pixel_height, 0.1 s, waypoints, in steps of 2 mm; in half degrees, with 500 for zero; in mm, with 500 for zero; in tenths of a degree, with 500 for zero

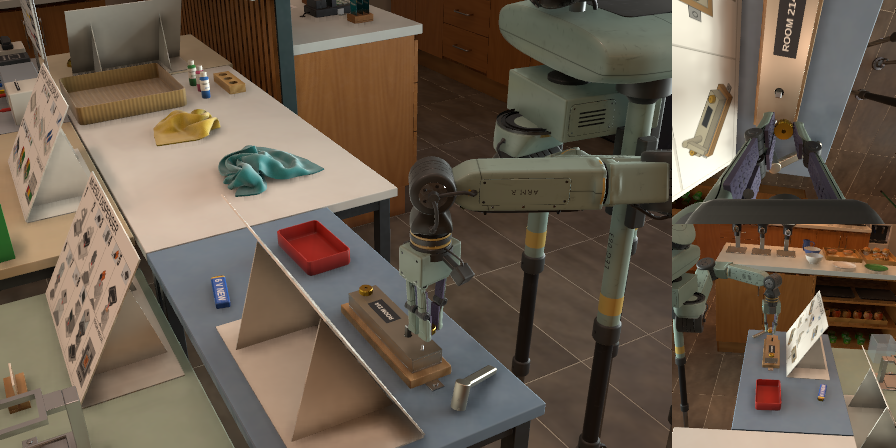R 121 727 1007, 0 100 0, 81 1 58, 23. Base. Camera 1621, -2 47 88, 100 4 0

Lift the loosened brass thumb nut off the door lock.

R443310447500599499493 B500500500
